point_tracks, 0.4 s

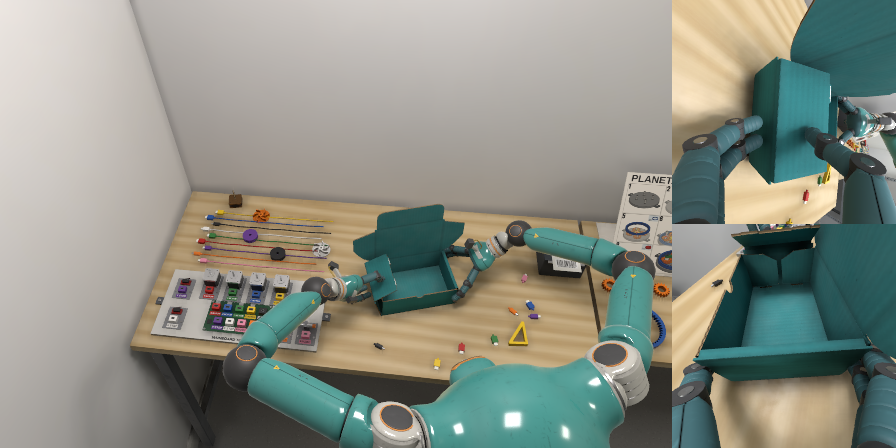R 321 148 1656, -76 52 38, -16 -73 67, 126, tips 0 -80 142, 12 80 142, -12 76 145. L 101 170 1592, 64 2 77, 62 -59 -51, 46, tips 0 32 146, 12 -31 147, -12 -31 147. Base. Camera 1406, -3 -65 -76
0: (482.1, 253.5, 1.610)
1: (453.9, 294.9, 1.607)
2: (439.1, 255.0, 1.705)
3: (0.000, -0.080, 0.142)
4: (0.012, 0.080, 0.142)
5: (-0.012, 0.076, 0.145)
10: (344.2, 287.2, 1.500)
11: (379.4, 277.9, 1.575)
12: (363.7, 290.8, 1.609)
13: (0.000, 0.032, 0.146)
14: (0.012, -0.031, 0.147)
15: (-0.012, -0.031, 0.147)
base: (0.000, 0.000, 0.000)

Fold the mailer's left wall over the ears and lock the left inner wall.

0: (481.9, 253.5, 1.611)
1: (453.7, 294.9, 1.607)
2: (439.0, 255.2, 1.705)
3: (0.000, -0.065, 0.148)
4: (0.012, 0.076, 0.145)
5: (-0.012, 0.059, 0.150)
10: (357.8, 284.7, 1.502)
11: (387.4, 280.4, 1.590)
12: (372.8, 289.9, 1.613)
13: (0.000, 0.025, 0.144)
14: (0.012, -0.025, 0.146)
15: (-0.012, -0.025, 0.146)
